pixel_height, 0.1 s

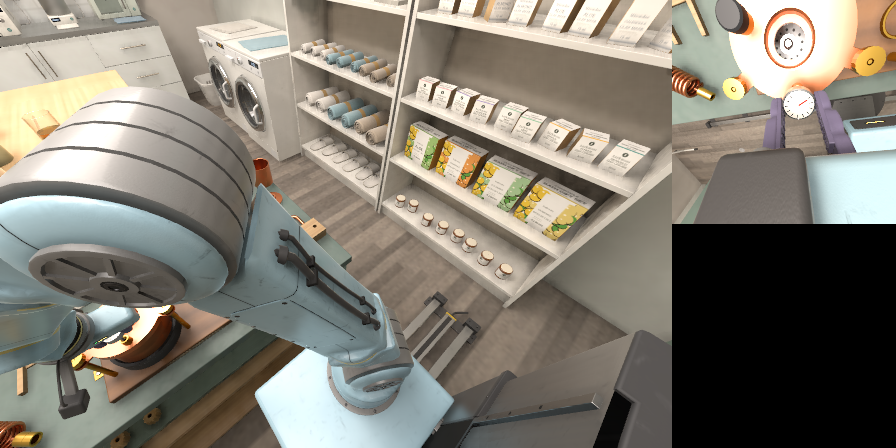R -413 472 142, -23 94 24, 77 2 64, 30. Base. Camera 643, 0 75 66, 100 0 0

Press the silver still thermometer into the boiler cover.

R104341164500500500470
